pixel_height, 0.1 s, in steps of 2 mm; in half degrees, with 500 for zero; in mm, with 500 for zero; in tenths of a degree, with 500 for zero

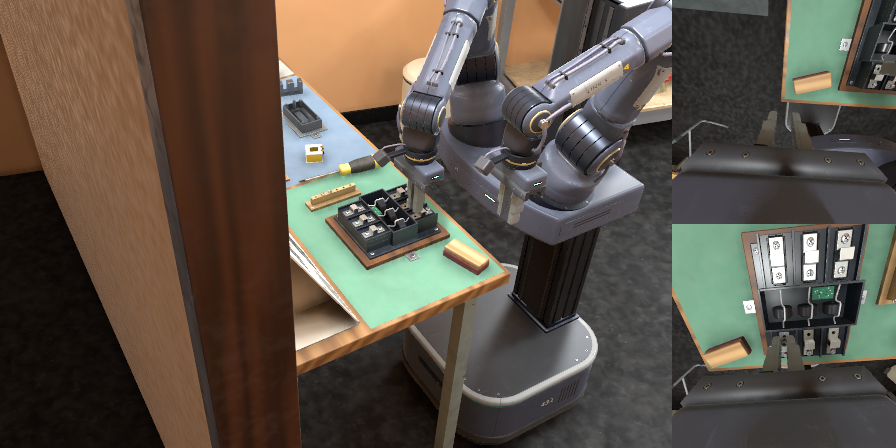R 163 972 1222, 0 100 0, -49 0 87, 8. L 323 888 1090, 0 100 0, -47 0 88, 20. Base. Camera 1915, 0 64 77, 100 0 0

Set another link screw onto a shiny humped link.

R413205470500500500492 L507212513
